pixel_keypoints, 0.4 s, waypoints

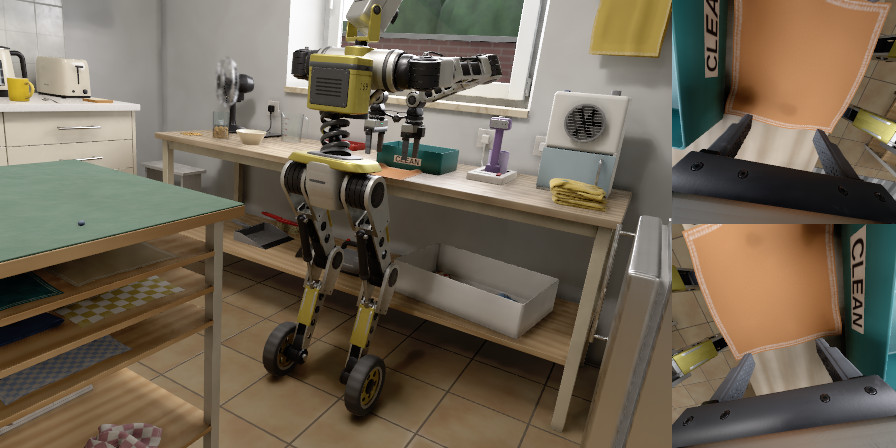R 282 -260 1930, -8 96 28, 53 -20 82, 85. L 150 -295 2009, -8 96 28, -54 20 -82, 85. Base. Camera 1121, 8 -96 -28

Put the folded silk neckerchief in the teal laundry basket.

R576351500566400500578397500 L539344500530391500543388500
